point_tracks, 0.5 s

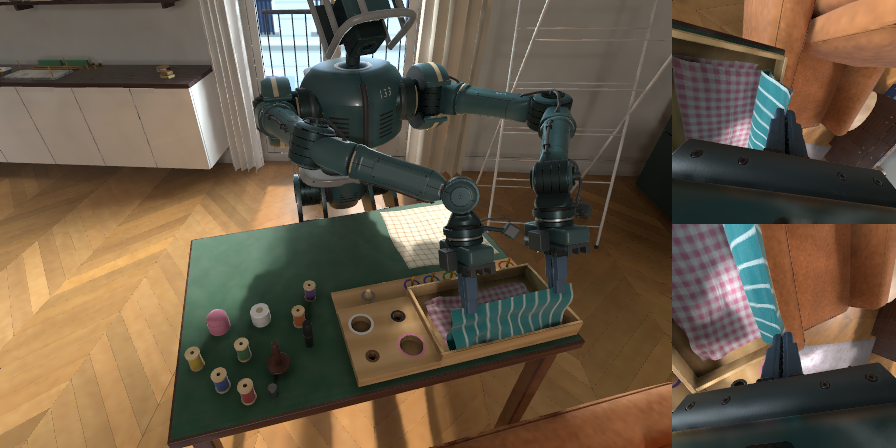R 247 152 691, 13 98 16, 19 13 -97, 2. L 424 119 718, 13 98 15, 19 12 -97, 2. Base. Camera 666, -3 -80 -61
0: (463.3, 242.0, 0.672)
1: (465.2, 303.0, 0.702)
2: (471.6, 307.0, 0.680)
10: (553.3, 223.6, 0.699)
11: (560.3, 286.5, 0.707)
12: (551.5, 283.2, 0.728)
base: (0.000, 0.000, 0.000)

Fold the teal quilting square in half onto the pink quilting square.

0: (455.1, 242.9, 0.703)
1: (456.5, 300.8, 0.735)
2: (462.7, 305.0, 0.712)
10: (541.4, 226.0, 0.730)
11: (547.8, 286.0, 0.739)
12: (539.2, 282.5, 0.762)
